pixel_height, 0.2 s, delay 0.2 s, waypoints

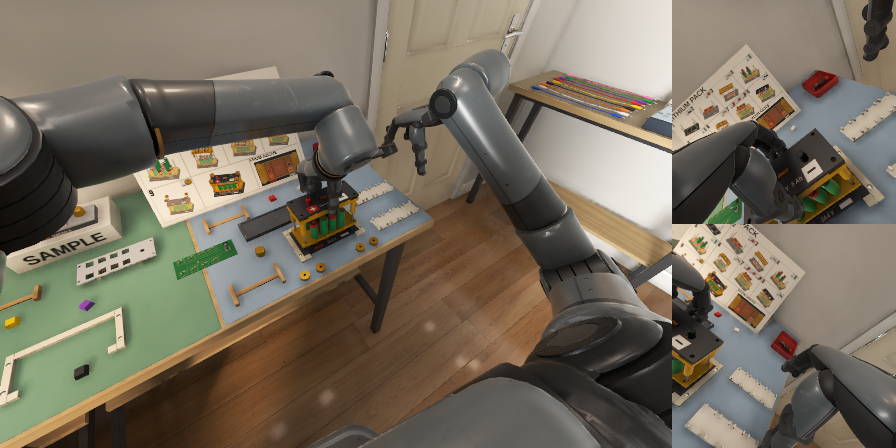R 154 348 543, -1 100 1, -54 -1 84, 96, tips 17 -13 122, 29 102 125, 6 107 125, -13 40 67. L -29 393 447, -2 100 1, 54 2 -84, 54, tips 17 -10 124, 27 -81 125, 6 -81 124, -14 -43 56. Base. Camera 505, 0 73 69, 100 0 0

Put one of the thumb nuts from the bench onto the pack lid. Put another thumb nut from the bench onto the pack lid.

R402156157500499500500t500500499i501504498m500500500r500500499 L322201103500501500485t502478497i500510499m500511497r500500500 B500500500
